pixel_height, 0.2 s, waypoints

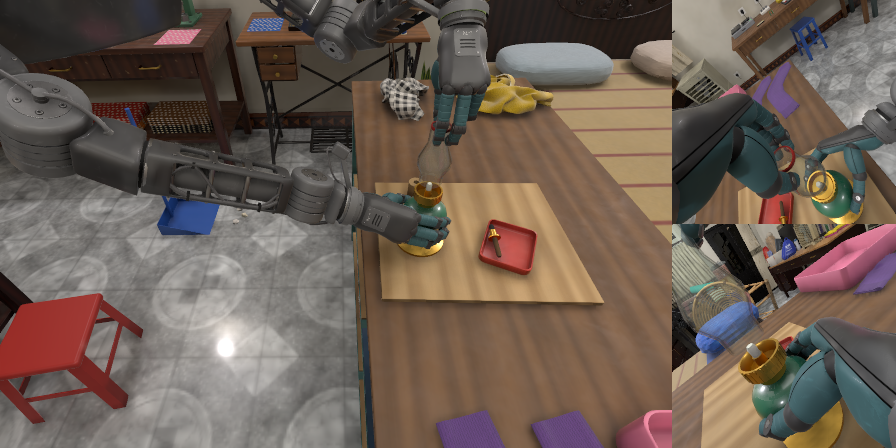R 151 457 492, 68 45 58, 64 0 -77, 73, tips 15 3 124, 21 90 126, 4 92 125, -12 85 122. L 152 291 490, -1 100 -1, 0 1 100, 23, tips 15 -27 124, 24 -66 125, 6 -65 125, -10 -42 56. Base. Camera 541, -2 70 71, 100 2 0

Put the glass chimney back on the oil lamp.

R423210084500500500485t498513500i499491500m501491499r500500500 L441134244500500500485t501489497i499505499m500505498r500501501 B500500500
